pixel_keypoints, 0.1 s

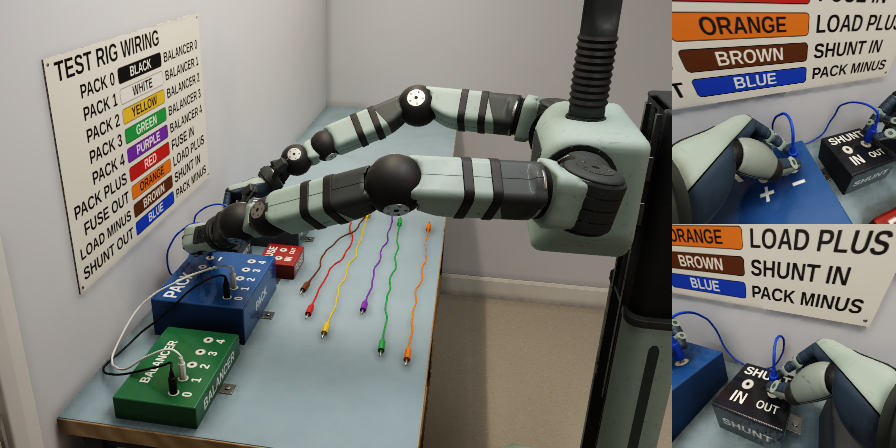R -227 -5 1488, -25 91 -32, -96 -19 22, 0, tips 14 31 105, 13 49 106, 5 38 53, -9 36 47. L -248 43 1340, 6 36 93, 99 6 -9, 0, tips 13 -31 105, 13 -50 105, 6 -38 53, -8 -36 47. Base. Camera 678, 1 -92 -40

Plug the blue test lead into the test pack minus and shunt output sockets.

R411423500398496500392494499t499508498i502491497m500499500r500500500 L358500501377533501370532500t500492497i502508498m500500500r500500500 B500500500
